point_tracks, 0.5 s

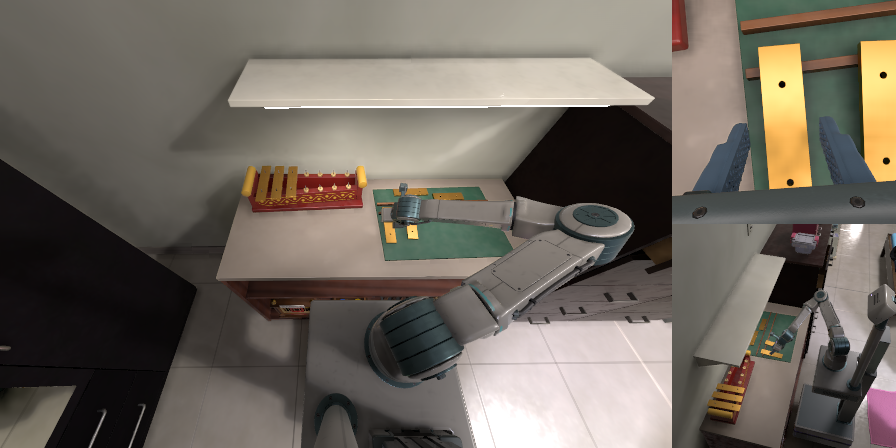R 216 -21 874, 1 10 100, 100 0 -1, 53. Base. Camera 775, 0 -57 -82
0: (398.8, 213.4, 0.754)
1: (380.9, 217.6, 0.874)
2: (399.7, 217.7, 0.873)
base: (0.000, 0.000, 0.000)

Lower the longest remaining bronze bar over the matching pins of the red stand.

0: (396.1, 218.3, 0.786)
1: (379.3, 221.8, 0.906)
2: (397.4, 221.8, 0.905)
